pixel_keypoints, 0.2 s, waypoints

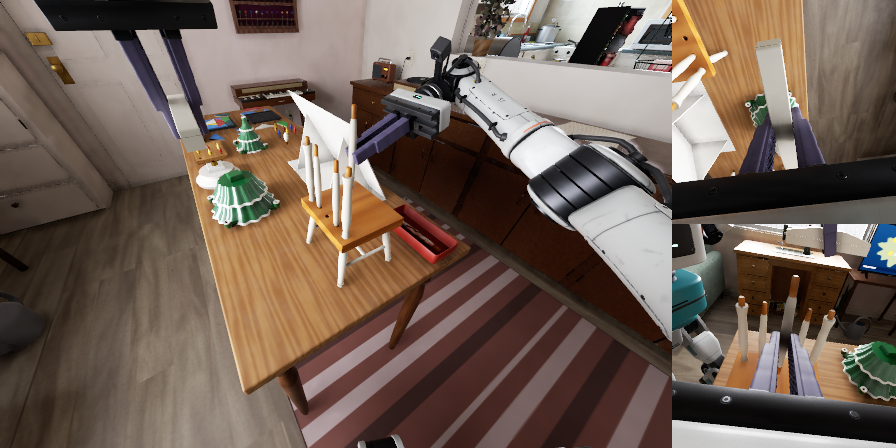R 38 -131 415, -79 60 -12, -52 -57 63, 12. L -211 -142 320, -18 50 85, -85 35 -39, 21. Base. Head -8 42. Camera 443, 0 -74 -67

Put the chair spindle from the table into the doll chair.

R558357504511414513505407494 L306190500344353512360349487
